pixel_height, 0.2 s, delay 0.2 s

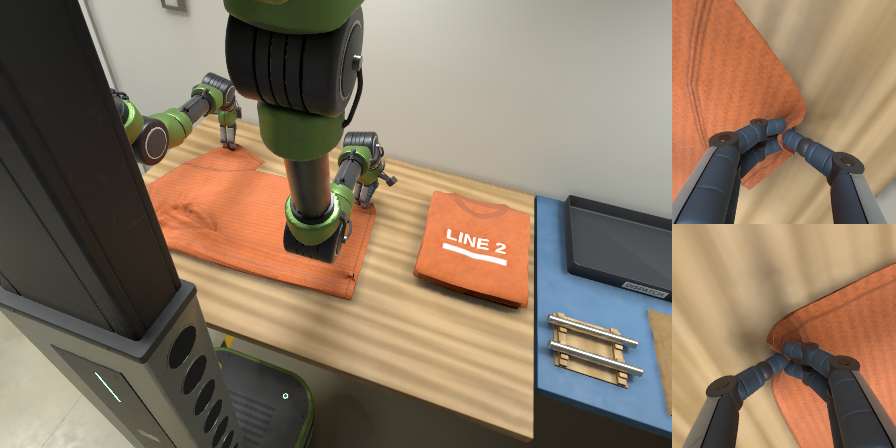R 134 822 885, -1 100 -6, -57 -6 -82, 0, tips 0 -5 142, 12 7 144, -12 7 144. L -299 811 1124, -2 100 -5, 3 5 100, 0, tips 0 7 142, 12 -6 144, -12 -7 144. Base. Camera 843, 4 72 69, 100 -6 0

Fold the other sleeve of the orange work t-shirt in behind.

R364200036500501500500t500514493i500489495m500488495 L224140069500500500500t500486493i500511495m500511495
